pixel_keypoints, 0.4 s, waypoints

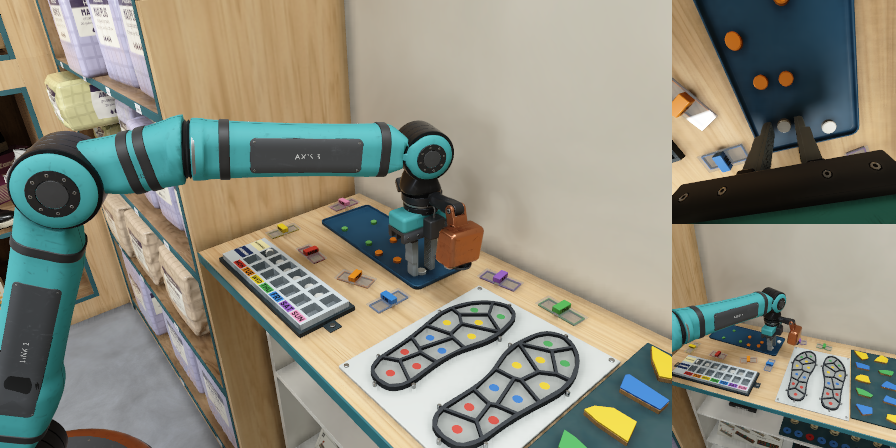R 158 77 921, 7 89 46, 87 -28 41, 27. Camera 523, -7 -89 -46

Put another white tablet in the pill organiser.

R584474501579563507588558495
